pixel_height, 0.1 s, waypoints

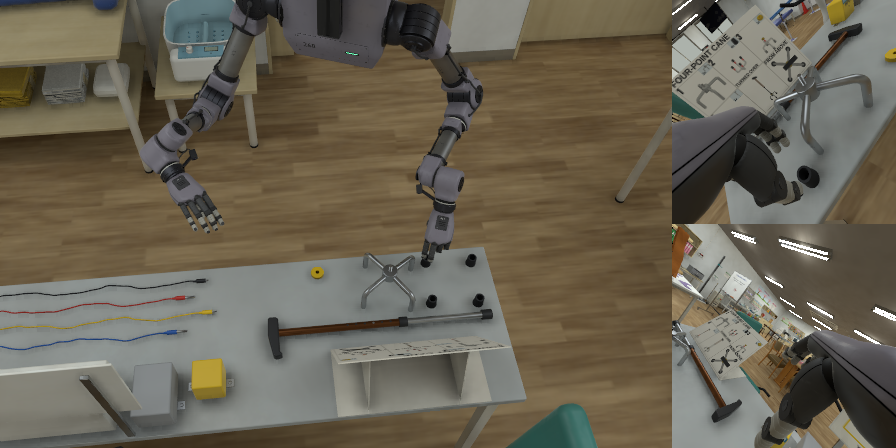R -315 1351 964, 36 82 -45, 51 -58 -64, 96, tips 15 -12 123, 26 105 124, 5 106 125, -16 106 122, -40 102 103. L 301 1575 1027, 0 100 1, 24 0 97, 50, tips 15 -14 124, 23 -79 125, 5 -79 125, -11 -40 66, -27 -38 59. Base. Camera 1669, 1 82 58, 100 -1 0

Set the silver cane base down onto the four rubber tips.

R208218317500500500500t500500500i500500500m500500500r500500500l500500500 L423242132500500500501t500500500i500500500m500500500r500500500l500500499 B500499500
